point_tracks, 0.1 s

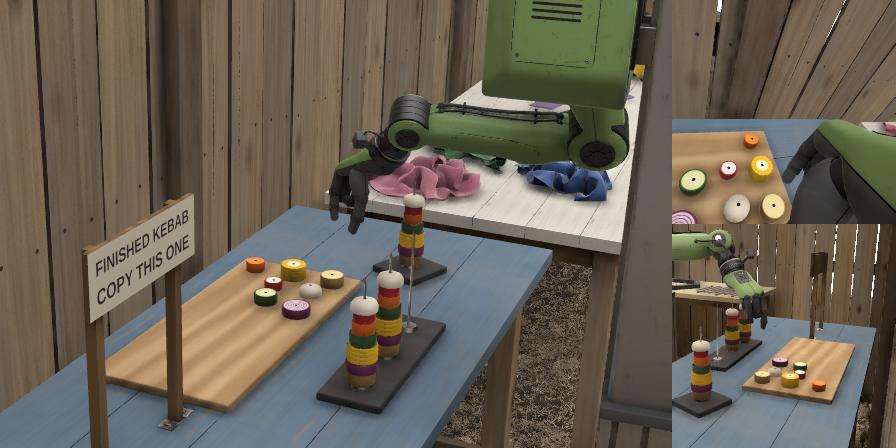R 13 -8 1867, -21 94 25, -46 -32 83, 31, tips 15 15 124, 15 79 125, 6 43 74, -10 40 66. Base. Camera 802, 3 -94 -35
0: (358.5, 148.9, 1.836)
1: (350.2, 223.1, 1.845)
2: (336.0, 213.2, 1.888)
3: (0.015, 0.015, 0.124)
4: (0.015, 0.079, 0.125)
5: (0.006, 0.043, 0.074)
6: (-0.010, 0.040, 0.066)
base: (0.000, 0.000, 0.000)

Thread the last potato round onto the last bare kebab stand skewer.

0: (352.9, 165.7, 1.881)
1: (343.5, 237.9, 1.891)
2: (330.8, 227.7, 1.934)
4: (0.015, 0.078, 0.125)
5: (0.006, 0.043, 0.073)
6: (-0.010, 0.041, 0.065)
